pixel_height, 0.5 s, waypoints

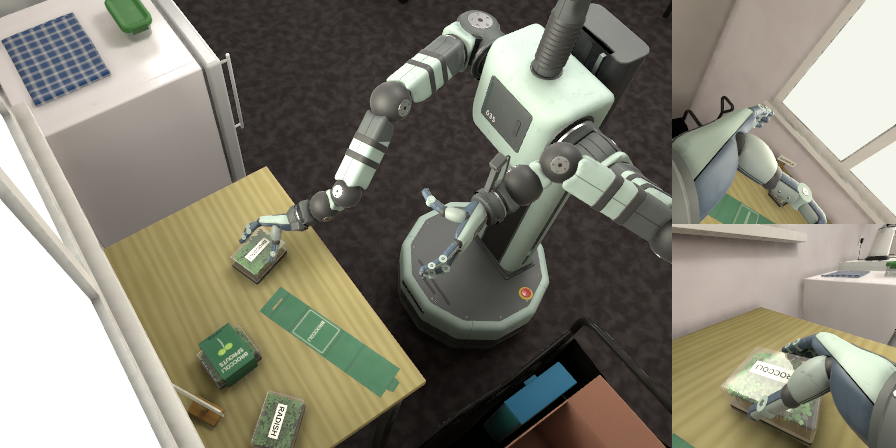R -190 1243 679, -47 63 -62, -80 0 60, 81, tips 13 -10 103, 18 84 106, 3 84 106, -10 88 102. L 138 833 490, -99 8 9, 8 -13 99, 81, tips 12 31 88, 18 -110 90, 3 -110 91, -11 -111 88. Base. Camera 1297, 0 86 52, 100 0 0

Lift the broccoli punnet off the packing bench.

R255242083500500500485t499514503i500493502m500494500r500498501 L417229464500500500500t500499501i500500500m500500500r500500500 B500500500
